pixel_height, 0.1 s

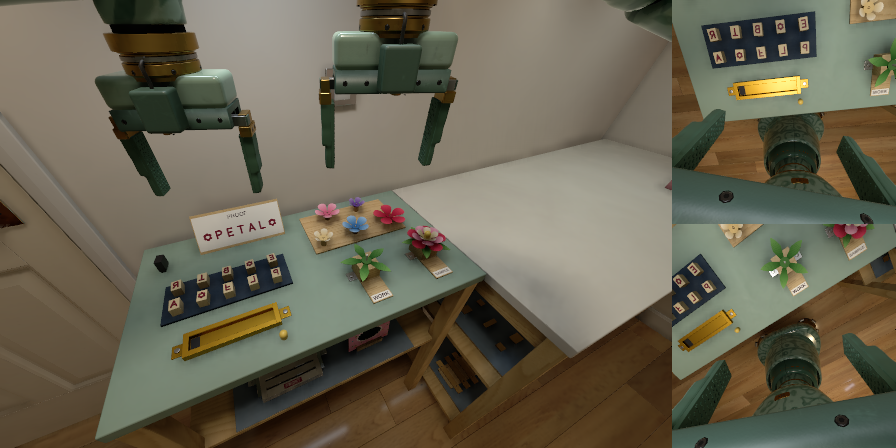R 53 125 289, 0 100 0, 100 0 6, 110. L -163 156 273, 0 100 0, 100 0 6, 110. Base. Camera 465, 0 63 77, 100 0 0

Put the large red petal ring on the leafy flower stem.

R377154339 L207182309 B518489537
